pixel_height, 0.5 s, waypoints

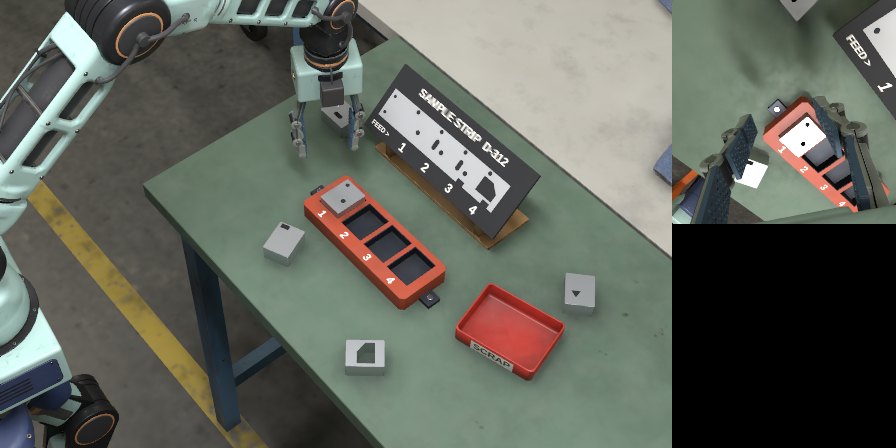R -21 1303 1149, 0 100 0, 98 0 20, 68. Camera 1411, 0 80 60, 100 1 0

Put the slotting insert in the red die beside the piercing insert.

R335092101500605501500
